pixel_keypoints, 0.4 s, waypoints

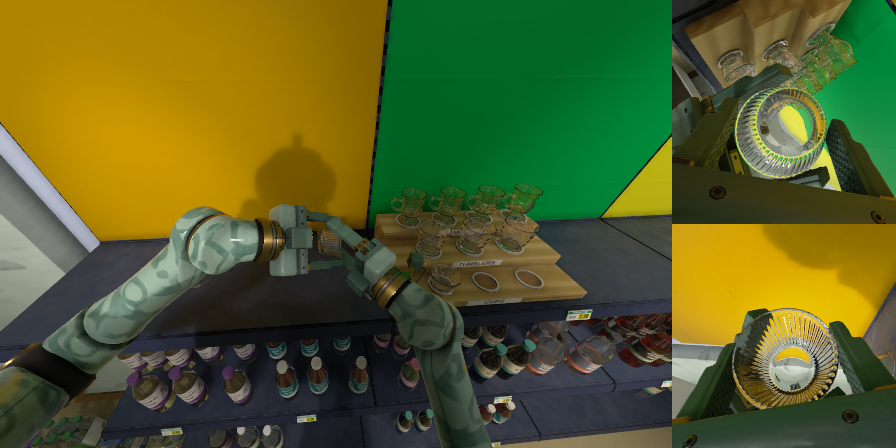R -1 27 435, -67 -56 49, 4 63 78, 72. L -4 33 432, 78 6 62, -5 -99 16, 72. Base. Camera 499, 0 -80 -60

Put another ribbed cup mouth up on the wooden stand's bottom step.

R546582499498499507500537493 L437523496495482500498567494 B500500500
